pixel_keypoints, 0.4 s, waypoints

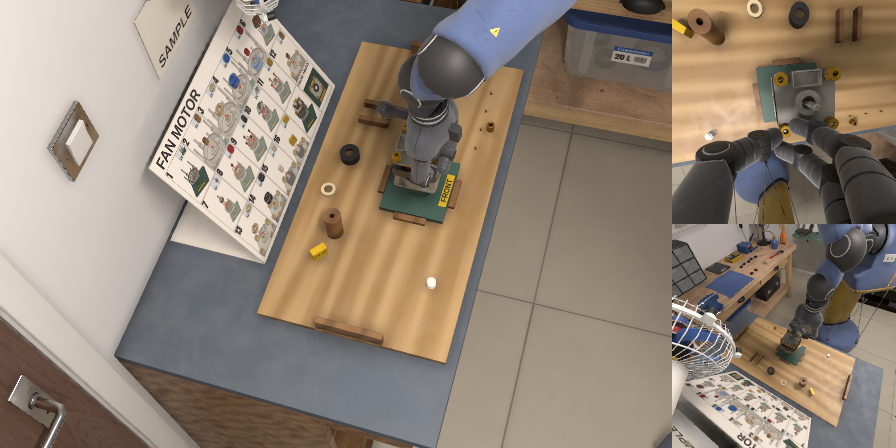R 166 -102 1387, 16 37 91, 45 -85 27, 0, tips 0 -13 176, 15 15 179, -15 -1 173. Base. Camera 1330, -10 -49 -87

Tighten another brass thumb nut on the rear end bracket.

R588357503592416502601404500t500520490i500478491m500495497 B500500500
